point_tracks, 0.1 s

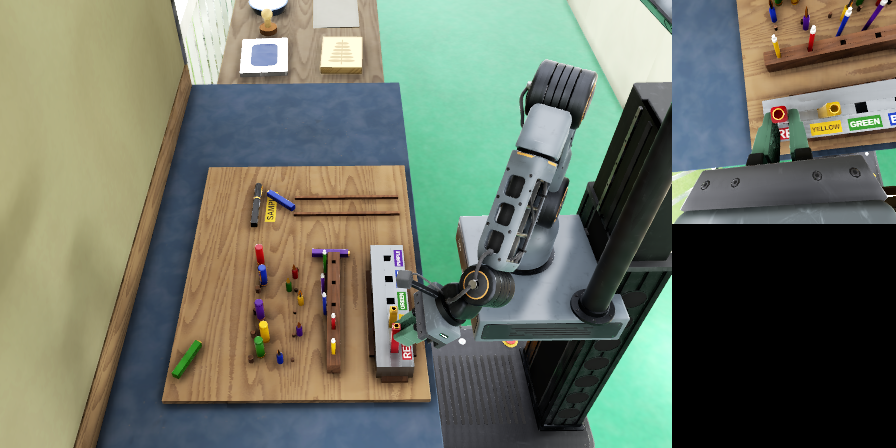R 126 198 1153, -67 50 55, 0 -73 68, 14. Base. Camera 1088, -1 -68 -73
0: (454.5, 303.0, 1.087)
1: (404.5, 339.7, 1.141)
2: (403.1, 323.7, 1.164)
base: (0.000, 0.000, 0.000)

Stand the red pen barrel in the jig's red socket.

0: (453.9, 307.5, 1.098)
1: (404.1, 342.7, 1.153)
2: (402.9, 328.8, 1.174)
